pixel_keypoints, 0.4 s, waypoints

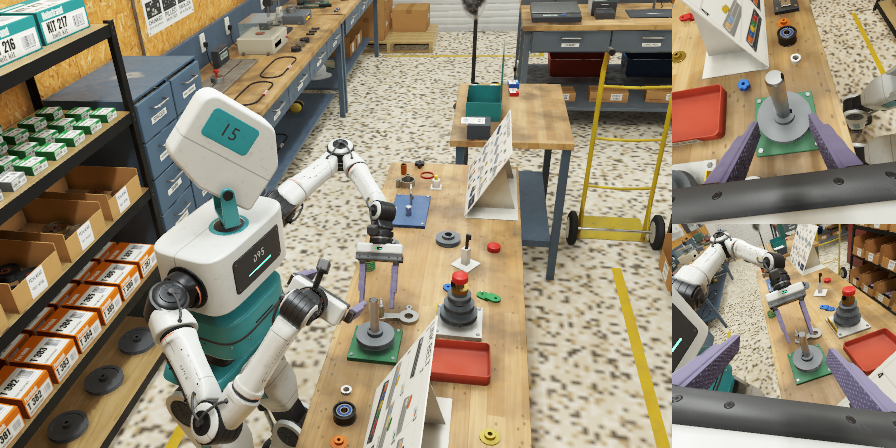R 2 156 1472, 29 -3 96, 83 51 -23, 128. L 113 220 1744, -8 99 -15, -97 -4 22, 72. Base. Camera 1203, -7 -86 -51

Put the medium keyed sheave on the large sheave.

R484609500 L542550498523612498556616498
